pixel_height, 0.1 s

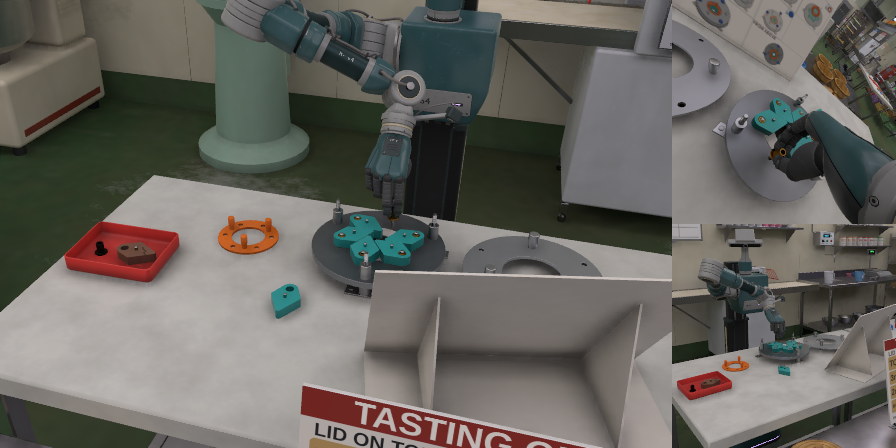R 124 639 1101, 0 100 -2, -27 -2 -96, 5, tips 16 37 124, 24 57 125, 7 57 125, -10 42 56, -22 42 51. Base. Camera 718, 1 52 85, 100 -2 0

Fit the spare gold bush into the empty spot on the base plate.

R393208077500500500495t500509497i499495498m500495498r500500500l501500500 B500500500
